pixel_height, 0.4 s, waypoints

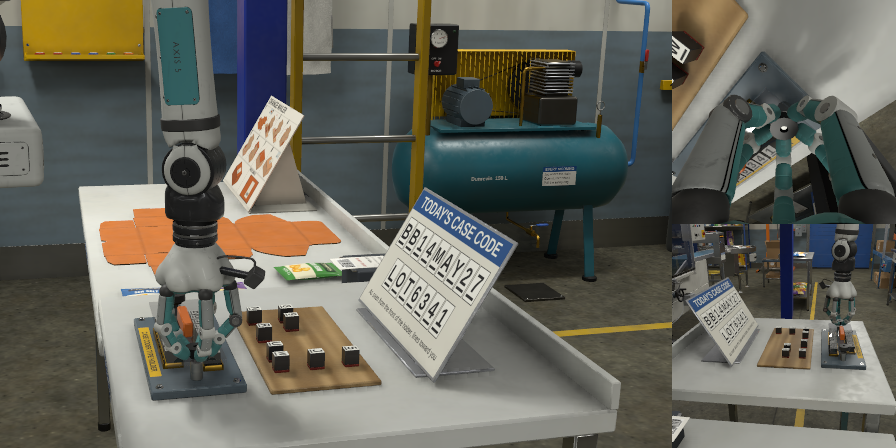R -179 509 1303, 0 100 0, -100 0 -10, 23, tips 0 -20 145, 19 -6 145, 11 16 145, -12 16 146, -18 -6 146. Base. Camera 563, 1 25 97, 100 -2 0

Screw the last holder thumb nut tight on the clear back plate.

R195344056500500500486t500508496i491507495m493493495r508489492l512501494 B500500500
